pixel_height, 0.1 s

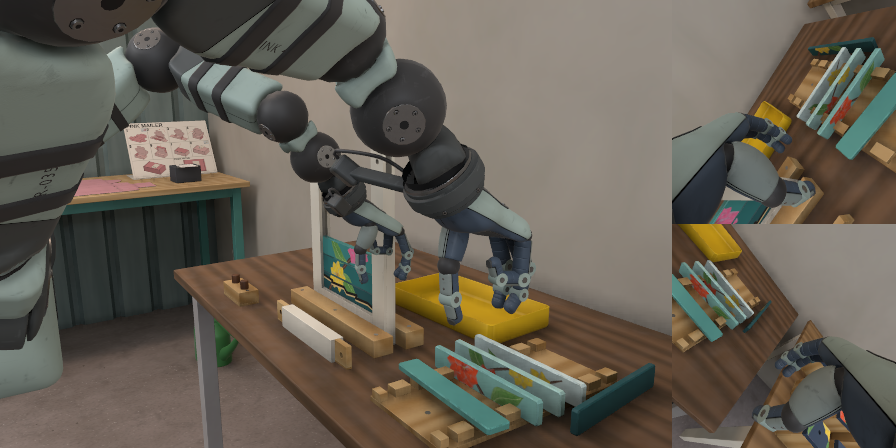R 125 183 494, 1 100 0, 87 -1 49, 45, tips 13 10 104, 20 68 106, 6 69 105, -9 34 55. L 62 256 830, -2 100 0, -93 -1 -36, 46, tips 13 -11 105, 20 -70 106, 5 -69 105, -8 -34 55. Base. Camera 422, -1 21 98, 100 3 0

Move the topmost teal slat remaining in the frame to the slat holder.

R480304238500500500499t500500500i500500500m500500500r500500500 L407293144501493499502t500502500i500501500m500499500r500500500 B500500500
